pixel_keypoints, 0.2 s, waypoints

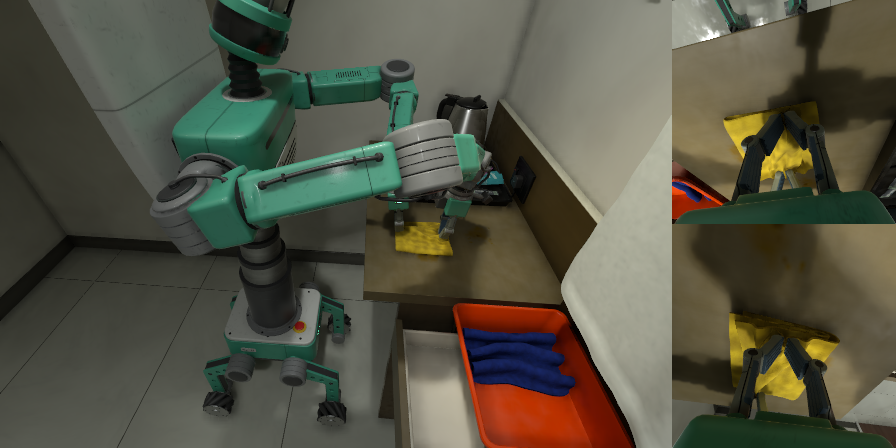R 295 25 903, -8 77 64, -8 63 -77, 5. L 178 6 931, 15 77 62, 9 -64 76, 4. Base. Camera 1400, -1 -77 -64

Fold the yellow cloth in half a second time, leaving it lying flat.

R619455509605502512606514505 L560448502561497498562503505 B500500500
